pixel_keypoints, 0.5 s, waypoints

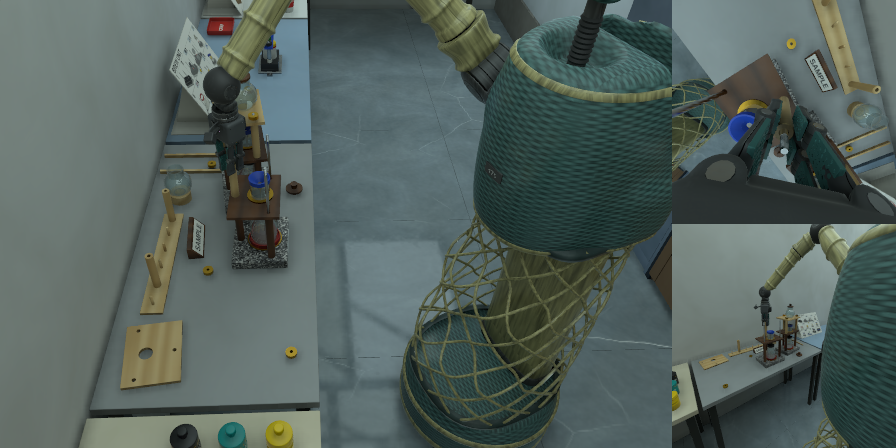R -275 -158 1494, -3 72 69, -74 -49 47, 17. Base. Camera 1972, 2 -72 -69

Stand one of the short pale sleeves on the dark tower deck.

R391352501403416497389402504
